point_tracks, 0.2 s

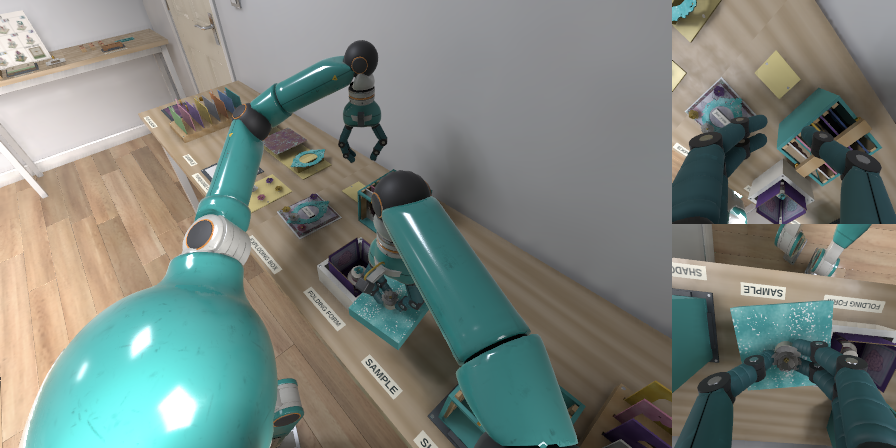R 100 132 589, 7 70 71, -74 -44 51, 17, tips 0 -17 145, 12 17 147, -12 16 146. L 69 -180 861, 7 71 70, 99 4 -14, 37, tips 0 28 146, 12 -26 147, -12 -26 146. Base. Camera 655, -7 -71 -70
0: (395.0, 254.5, 0.504)
1: (399.7, 303.3, 0.580)
2: (382.5, 291.7, 0.599)
3: (0.000, -0.017, 0.145)
4: (0.012, 0.017, 0.147)
5: (-0.012, 0.016, 0.146)
10: (360.9, 110.1, 0.777)
11: (372.6, 153.9, 0.857)
12: (350.7, 153.7, 0.865)
13: (0.000, 0.028, 0.146)
14: (0.012, -0.026, 0.147)
15: (-0.012, -0.026, 0.146)
base: (0.000, 0.000, 0.000)

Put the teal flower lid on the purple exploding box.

0: (382.2, 228.1, 0.528)
1: (384.8, 276.4, 0.606)
2: (375.6, 269.7, 0.618)
3: (0.000, -0.007, 0.141)
4: (0.012, 0.008, 0.144)
5: (-0.012, 0.008, 0.144)
10: (360.8, 110.1, 0.777)
11: (372.7, 154.0, 0.857)
12: (350.6, 153.8, 0.865)
15: (-0.012, -0.027, 0.146)
